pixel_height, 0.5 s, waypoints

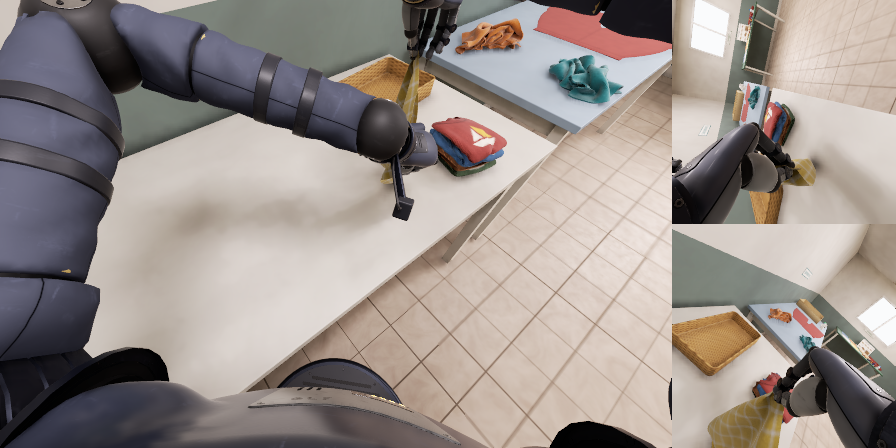R 151 234 556, 12 98 17, 57 -20 80, 0, tips 15 41 124, 21 47 125, 8 49 126, -13 47 122, -28 49 109. L 130 387 395, -14 86 49, -96 0 -27, 0, tips 13 -42 124, 21 -48 125, 5 -50 127, -13 -47 122, -27 -49 109. Base. Head 8 56. Camera 555, 0 83 56, 100 0 0

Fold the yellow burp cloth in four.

R412052312498481501500t504533483i497482491m497488493r500501500 L401164204485512497501t507468482i497519491m499512493r500500500l500500500 B500500500
